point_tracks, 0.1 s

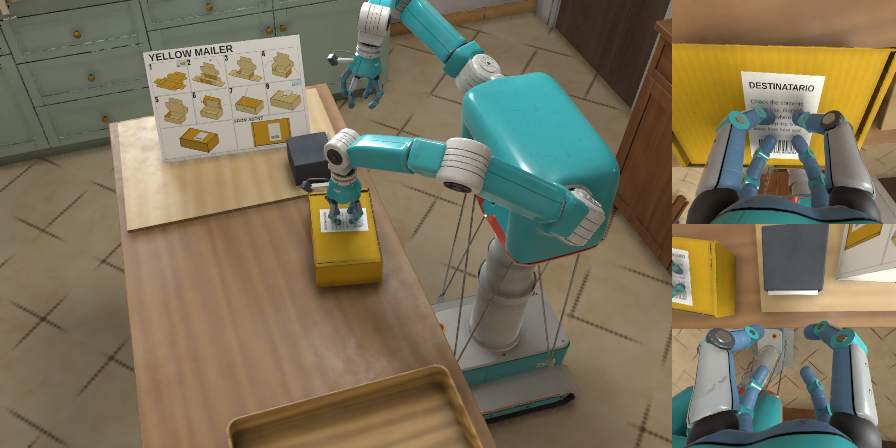R 59 -321 1804, -15 79 60, 51 -46 73, 60, tips 0 -37 123, 37 0 123, 0 37 123, -36 0 123. L 20 -21 1707, 1 68 73, -79 -45 43, 29, tips 0 21 123, 22 0 123, 0 -22 123, -22 0 123. Base. Camera 1329, -2 -68 -73
0: (366.4, 54.7, 1.732)
1: (350.4, 103.4, 1.775)
2: (365.5, 93.2, 1.834)
3: (0.000, -0.037, 0.123)
4: (0.037, 0.000, 0.123)
5: (0.000, 0.037, 0.123)
6: (-0.036, 0.000, 0.123)
10: (343.0, 178.3, 1.619)
11: (335.2, 209.8, 1.717)
12: (351.3, 218.7, 1.696)
13: (0.000, 0.021, 0.123)
14: (0.022, 0.000, 0.123)
15: (0.000, -0.022, 0.123)
16: (-0.022, 0.000, 0.123)
base: (0.000, 0.000, 0.000)

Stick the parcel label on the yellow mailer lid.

0: (366.4, 55.0, 1.732)
1: (350.3, 103.6, 1.775)
2: (365.5, 93.4, 1.833)
3: (0.000, -0.036, 0.124)
4: (0.037, 0.000, 0.124)
5: (0.000, 0.037, 0.124)
6: (-0.037, 0.000, 0.123)
10: (342.8, 179.5, 1.621)
11: (335.2, 210.8, 1.720)
12: (351.5, 219.8, 1.698)
14: (0.022, 0.000, 0.124)
15: (0.000, -0.021, 0.123)
16: (-0.021, 0.000, 0.123)
